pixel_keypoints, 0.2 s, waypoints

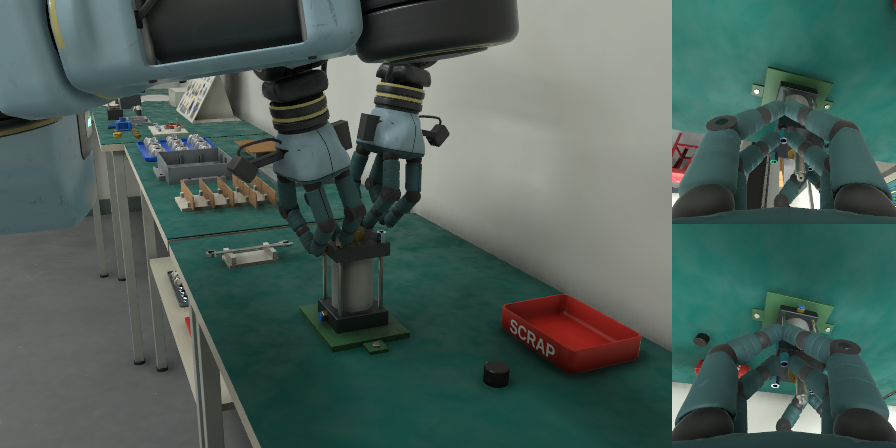R -11 16 737, 18 90 40, -57 -23 78, 0, tips 19 -7 128, 19 4 127, -19 10 130, -19 -10 130. L 51 -10 822, -18 97 17, 58 24 -78, 0, tips 18 6 128, 19 -5 128, -19 -11 130, -19 10 130. Base. Camera 359, -1 -96 -29

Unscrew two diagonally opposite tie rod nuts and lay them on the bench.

R489373475508525495488521484t500495502i500506502m500499499r500502499 L537341521540485513522482503t500504502i500495502m500503499r500498499 B500500500
